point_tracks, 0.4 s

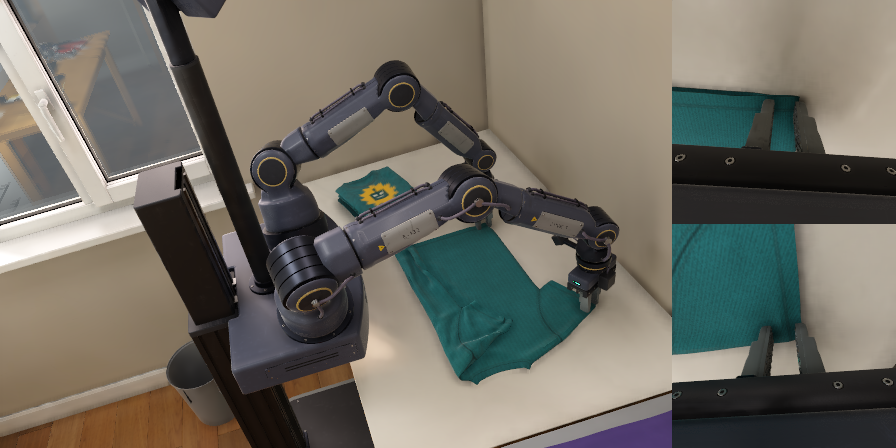R 577 179 1290, 21 77 60, 76 -52 39, 22. L 411 -2 1577, 21 77 60, 96 -28 4, 19. Base. Camera 1048, -20 -77 -60
0: (591.7, 263.2, 1.218)
1: (583.1, 306.7, 1.282)
2: (593.9, 296.2, 1.298)
10: (480.2, 187.4, 1.505)
11: (489.1, 220.3, 1.578)
12: (475.7, 224.3, 1.577)
base: (0.000, 0.000, 0.000)

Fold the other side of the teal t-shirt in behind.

0: (591.4, 263.8, 1.219)
1: (583.6, 306.4, 1.284)
2: (592.7, 297.6, 1.298)
10: (480.2, 187.9, 1.507)
11: (488.4, 221.0, 1.579)
12: (476.4, 224.5, 1.578)
